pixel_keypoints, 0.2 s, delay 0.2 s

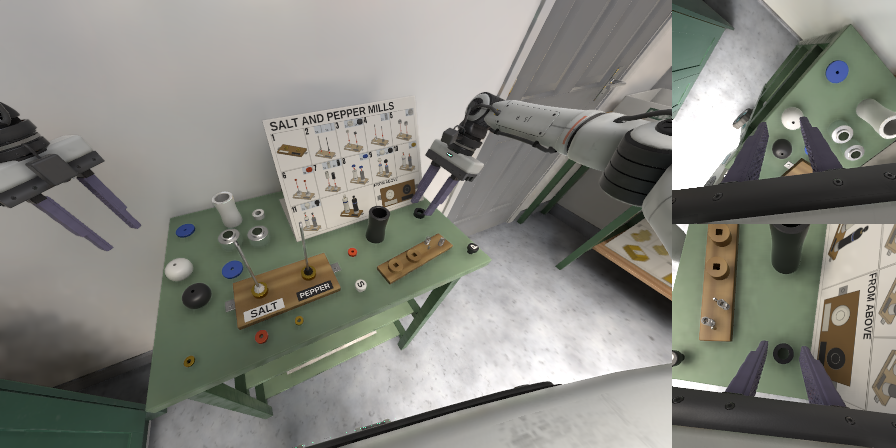R 249 -55 643, -31 75 58, -41 -66 63, 48. L -423 18 434, 16 72 67, 33 -68 65, 48. Base. Camera 468, 0 -69 -72

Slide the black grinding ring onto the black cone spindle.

R607423524 L221433500 B500500500
